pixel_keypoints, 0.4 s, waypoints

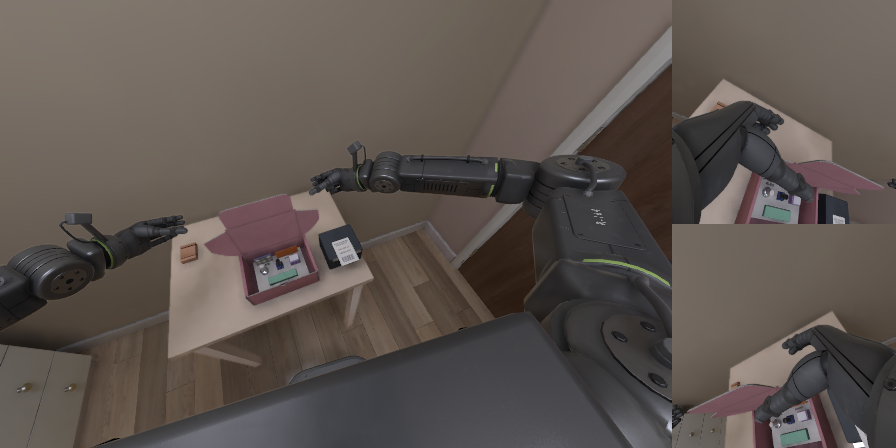R -58 -100 593, -92 37 15, -3 -45 89, 81, tips 12 -8 104, 20 86 105, 6 87 105, -8 34 55, -18 33 50. L -361 2 520, 80 -20 57, 60 27 -75, 81, tips 13 10 103, 18 -89 104, 3 -90 105, -11 -90 102, -24 -88 86. Base. Head -15 54. Camera 1500, 0 -59 -81

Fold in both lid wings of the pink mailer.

R518456633481490640482470621t500500500i500500500r500500499l499500499 L311550670370541660365522639 B500500500
